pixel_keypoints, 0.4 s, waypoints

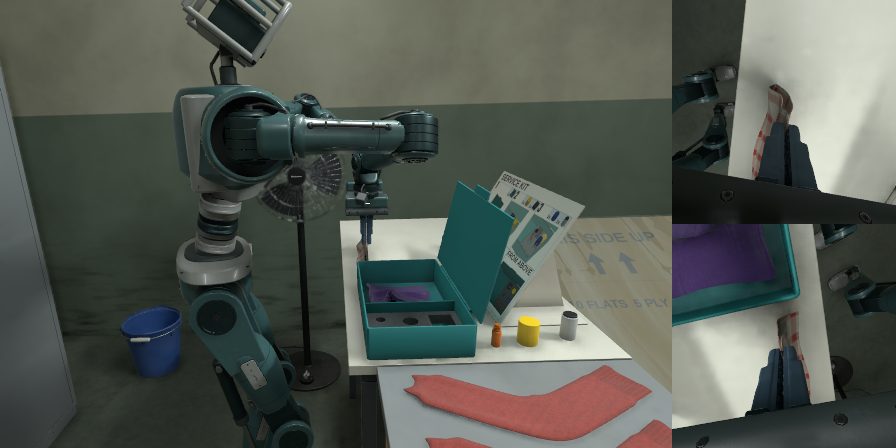R 82 41 1184, 2 95 30, -100 3 -1, 2. L 90 -17 1388, 2 96 27, 100 -2 -1, 3. Base. Camera 1309, -3 -96 -28

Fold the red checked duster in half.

R553478510557540511546540511 L546453508552507508542508508 B500500500
